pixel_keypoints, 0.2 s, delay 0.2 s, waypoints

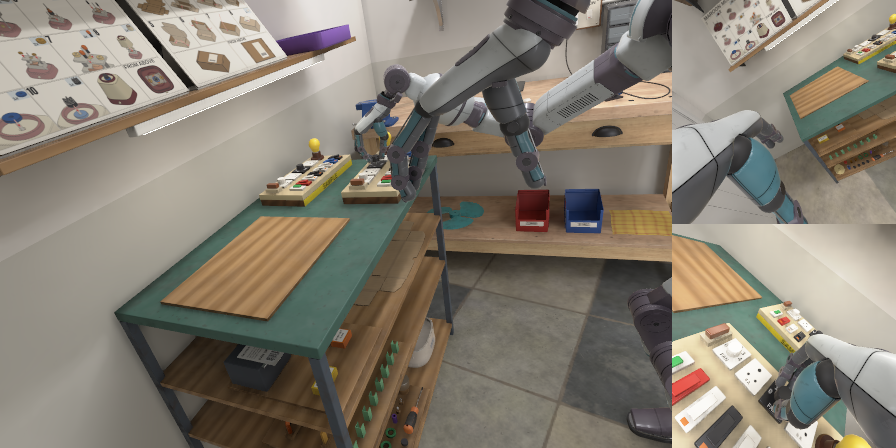R 132 -234 1407, 25 87 42, -96 16 23, 19, tips 21 37 153, 33 77 154, 9 77 154. L 160 -55 499, 20 88 44, 93 -2 -38, 119, tips 22 14 152, 30 -130 154, 6 -130 154. Base. Camera 1385, -20 -87 -44

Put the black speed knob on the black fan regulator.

R531349502541398504534401501t500509497i500498499m499494498 L624276499694424499574435499 B500500500
